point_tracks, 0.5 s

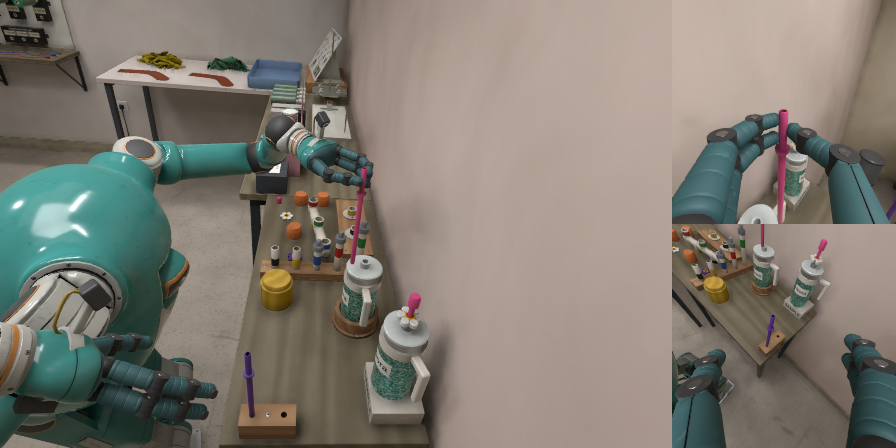R -200 172 446, 55 34 76, 74 23 -63, 126, tips 0 -75 146, 12 74 147, -12 74 147. L 44 -82 683, 68 49 -54, -72 34 -60, 5, tips 0 10 145, 12 -12 146, -12 -12 147. Base. Camera 718, 9 -81 -57
0: (52.3, 361.6, 0.354)
1: (140.5, 341.6, 0.492)
2: (197.3, 400.2, 0.399)
3: (0.000, -0.075, 0.146)
4: (0.012, 0.074, 0.147)
5: (-0.012, 0.074, 0.147)
10: (315.7, 152.0, 0.748)
11: (354.3, 179.6, 0.676)
12: (363.7, 175.9, 0.691)
13: (0.000, 0.010, 0.145)
14: (0.012, -0.012, 0.146)
15: (-0.012, -0.012, 0.147)
base: (0.000, 0.000, 0.000)

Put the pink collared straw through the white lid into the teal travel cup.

0: (52.4, 361.6, 0.354)
1: (140.5, 341.7, 0.492)
2: (197.3, 400.3, 0.399)
10: (320.6, 148.2, 0.766)
11: (360.8, 173.8, 0.696)
12: (367.9, 170.9, 0.708)
13: (0.000, 0.002, 0.141)
14: (0.012, -0.005, 0.144)
15: (-0.012, -0.003, 0.144)
